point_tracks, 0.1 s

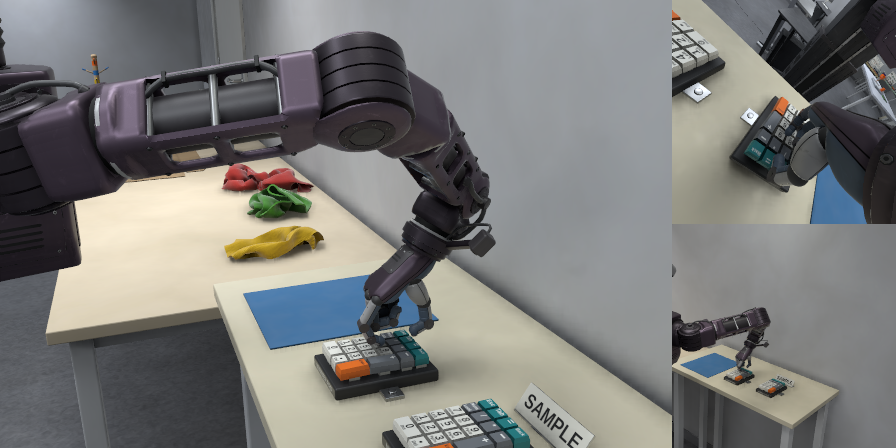R 78 144 862, 12 94 31, -96 19 -22, 19, tips 14 19 90, 13 63 95, 6 37 62, -9 34 55, -18 33 49. Base. Camera 428, -4 -96 -29
0: (388.5, 249.2, 0.825)
1: (412.3, 335.8, 0.866)
2: (382.9, 343.0, 0.858)
3: (0.014, 0.019, 0.090)
4: (0.013, 0.063, 0.095)
5: (0.006, 0.037, 0.062)
6: (-0.009, 0.034, 0.055)
7: (-0.018, 0.033, 0.049)
base: (0.000, 0.000, 0.000)

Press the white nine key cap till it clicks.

0: (376.2, 221.4, 0.831)
1: (402.0, 308.9, 0.872)
2: (366.3, 316.5, 0.862)
3: (0.013, 0.014, 0.090)
4: (0.012, 0.068, 0.092)
5: (0.006, 0.036, 0.061)
